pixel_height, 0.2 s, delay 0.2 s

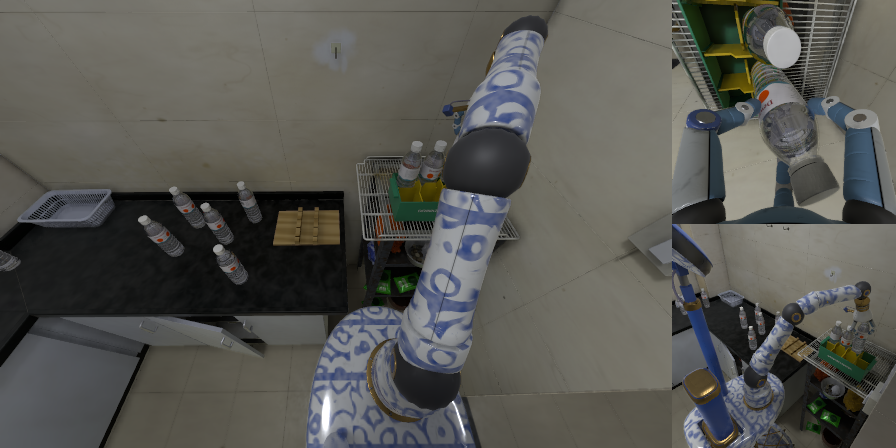R 384 355 595, 16 95 28, 47 -33 82, 57, tips 0 -37 146, 33 19 146, -30 17 146. Base. Head 0 52. Camera 850, 0 78 62, 100 0 0

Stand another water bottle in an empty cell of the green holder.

R460153445500500500485t500510497i485493496m514495496 B500500500 E499500
